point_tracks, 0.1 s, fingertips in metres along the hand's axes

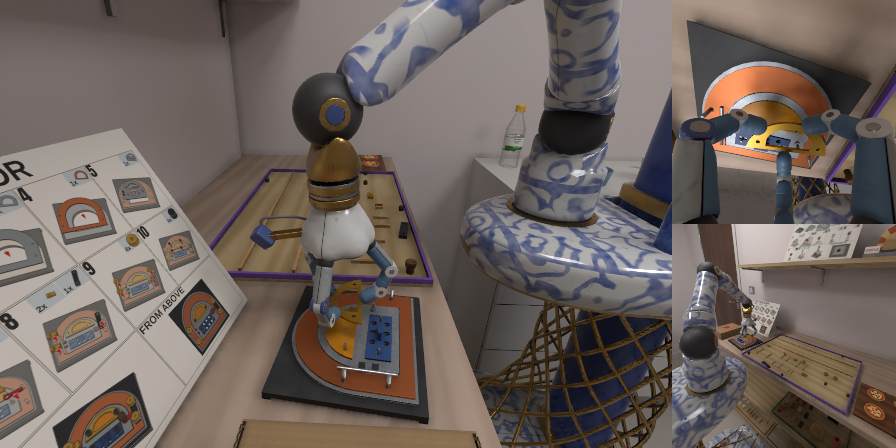R 9 109 471, 7 90 42, 38 -41 83, 44, tips 0 -28 132, 26 15 133, -27 16 133. Base. Camera 348, 1 -91 -42
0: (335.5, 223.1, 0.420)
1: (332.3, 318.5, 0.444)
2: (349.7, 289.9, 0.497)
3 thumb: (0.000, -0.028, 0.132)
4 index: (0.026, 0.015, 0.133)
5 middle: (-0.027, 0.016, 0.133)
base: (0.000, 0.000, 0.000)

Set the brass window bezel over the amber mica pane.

0: (331.2, 236.4, 0.406)
1: (328.8, 329.9, 0.437)
2: (346.1, 307.1, 0.475)
4 index: (0.021, 0.015, 0.131)
5 middle: (-0.019, 0.013, 0.129)
